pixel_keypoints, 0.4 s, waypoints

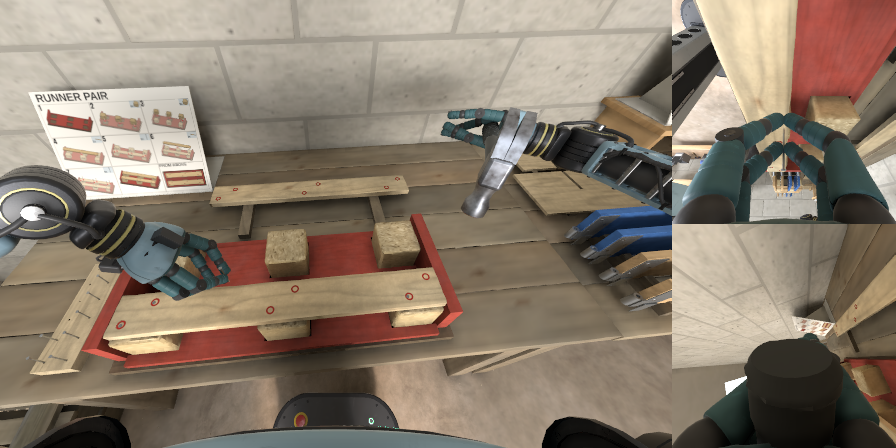R 254 -215 509, -88 -37 31, -15 82 56, 0, tips 19 20 129, 19 29 141, -19 10 140, -19 -11 139. L -209 90 415, 47 52 71, -10 -77 63, 0, tips 19 7 131, 19 -7 131, -19 -8 131, -19 8 131. Base. Head 0 50. Camera 514, 0 -64 -77

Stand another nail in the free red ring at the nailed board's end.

R683365496621337499617353497t500534464i500441478m500494499r500500500 L390523516445563511445579512t500499500i500501499m500503499r500497499 B500500500 E500500
